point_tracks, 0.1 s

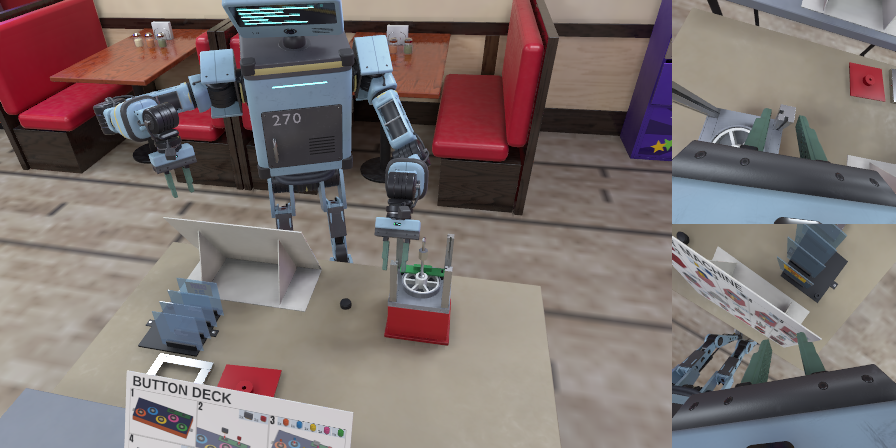R -433 -95 1412, 14 88 46, -83 35 -43, 36. L 148 108 1272, -10 99 -6, -97 -9 21, 36. Base. Camera 1074, -5 -81 -58
0: (169.5, 149.1, 1.357)
1: (191.2, 186.2, 1.424)
2: (171.9, 192.6, 1.400)
10: (397.6, 218.7, 1.280)
11: (382.4, 264.4, 1.278)
12: (404.2, 266.7, 1.266)
base: (0.000, 0.000, 0.000)

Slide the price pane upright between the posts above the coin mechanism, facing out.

0: (169.5, 149.0, 1.357)
1: (191.2, 186.1, 1.424)
2: (171.9, 192.6, 1.400)
10: (398.2, 211.6, 1.281)
11: (383.0, 257.3, 1.279)
12: (404.9, 259.5, 1.267)
